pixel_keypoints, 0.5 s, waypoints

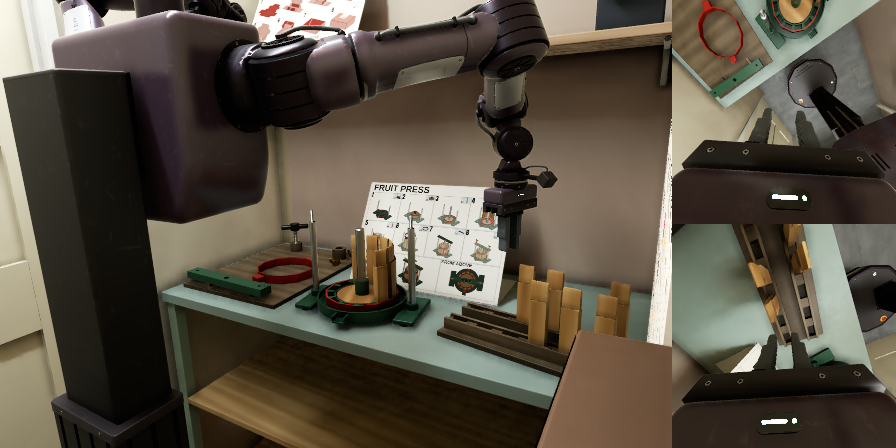R 359 41 983, 5 97 23, -85 17 -51, 20. L -217 -224 1043, 5 97 24, 31 21 -93, 34. Base. Camera 495, -5 -97 -23

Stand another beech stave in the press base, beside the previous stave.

R693459487695541492686548485 L395263500403348500400347500 B500500500
